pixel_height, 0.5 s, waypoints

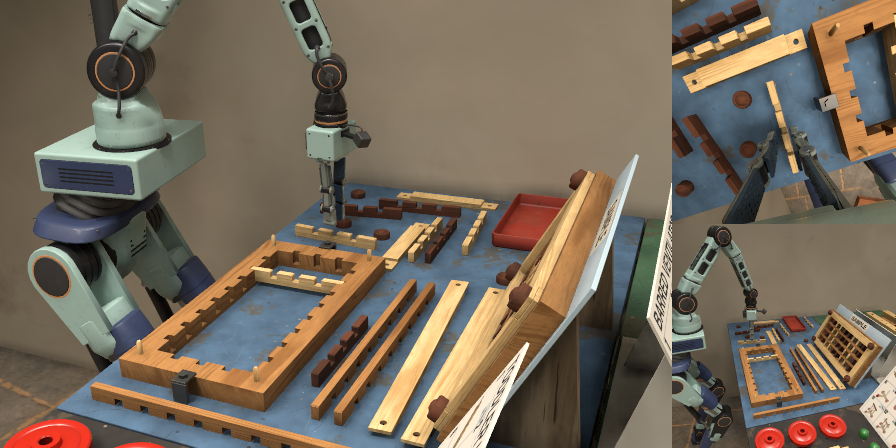R -24 592 1488, 0 100 0, -49 0 -87, 22. Base. Camera 658, -1 38 92, 100 3 0

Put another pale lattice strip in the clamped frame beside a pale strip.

R334228028500500500500
